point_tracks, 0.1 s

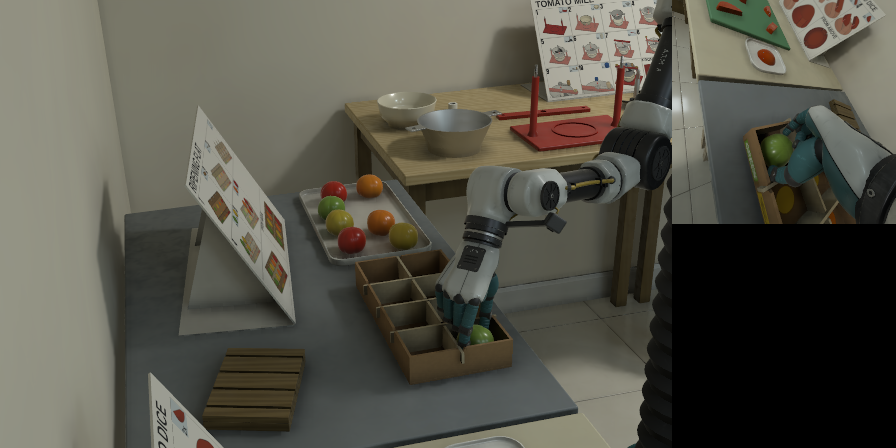R 209 168 1312, 5 91 42, -53 38 -76, 36, tips 15 11 124, 15 81 125, 6 43 72, -10 41 63, -22 40 56. Base. Camera 749, -5 -91 -42
0: (475.0, 263.5, 1.262)
1: (480.9, 325.5, 1.333)
2: (465.8, 343.0, 1.290)
3: (0.015, 0.011, 0.124)
4: (0.015, 0.081, 0.125)
5: (0.006, 0.043, 0.072)
6: (-0.010, 0.041, 0.063)
7: (-0.022, 0.040, 0.056)
base: (0.000, 0.000, 0.000)

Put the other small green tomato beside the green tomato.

0: (475.1, 262.1, 1.261)
1: (480.9, 324.2, 1.332)
2: (465.9, 341.6, 1.290)
4: (0.015, 0.082, 0.125)
7: (-0.022, 0.040, 0.057)
